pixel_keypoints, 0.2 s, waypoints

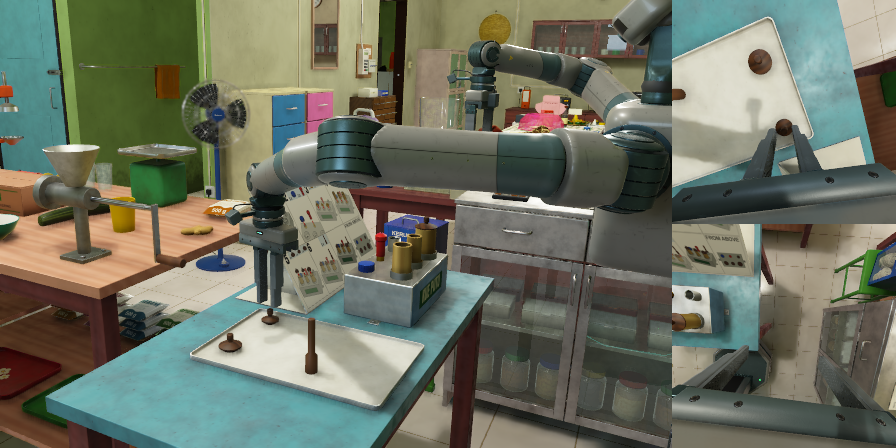R 393 -204 1654, -2 97 26, 53 -21 82, 128. L -143 160 1271, -2 97 26, -78 -17 60, 30. Base. Camera 550, 2 -96 -26

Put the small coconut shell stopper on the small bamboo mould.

L432530501 B500500500
